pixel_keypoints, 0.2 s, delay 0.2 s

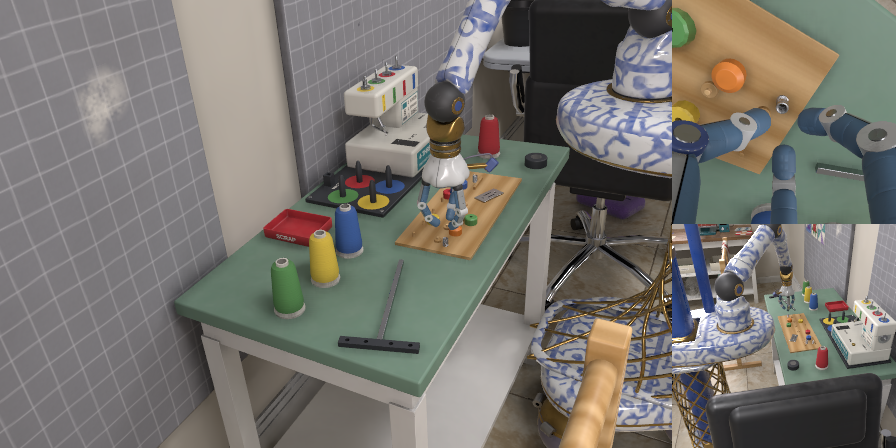R 226 -10 1295, 10 86 50, -51 47 -72, 23, tips 0 -19 146, 17 10 146, -17 10 147. Base. Camera 1470, -10 -86 -50

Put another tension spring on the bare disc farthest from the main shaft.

R608415502611487500604500504t500500500i500500500m500500500 B500500500
